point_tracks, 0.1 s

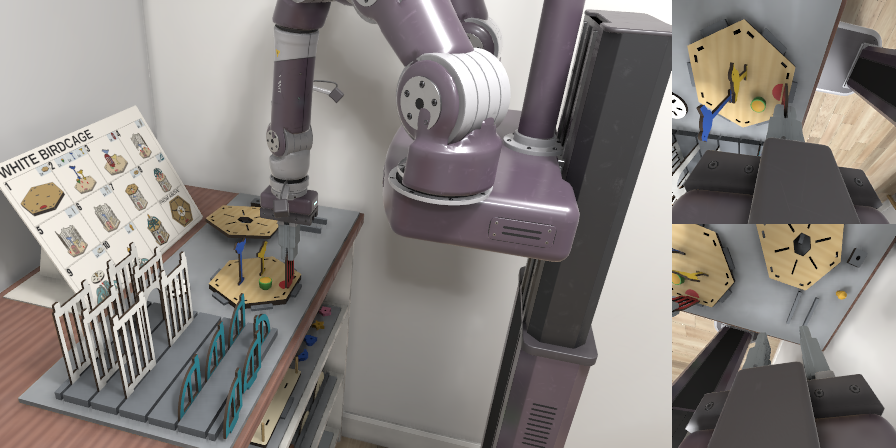R -91 -151 1188, -5 89 46, -25 -46 85, 40. L -88 51 1039, -4 89 46, 96 16 -22, 3. Base. Camera 625, 4 -89 -46
0: (293.5, 97.6, 1.132)
1: (295.2, 157.8, 1.162)
2: (290.1, 148.1, 1.213)
10: (288.4, 192.0, 0.985)
11: (294.1, 251.3, 1.037)
12: (282.6, 249.3, 1.042)
base: (0.000, 0.000, 0.000)

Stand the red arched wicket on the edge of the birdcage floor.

0: (293.4, 97.6, 1.133)
1: (295.1, 157.9, 1.162)
2: (290.0, 148.1, 1.214)
10: (288.9, 196.3, 0.988)
11: (293.8, 255.1, 1.040)
12: (283.7, 253.3, 1.045)
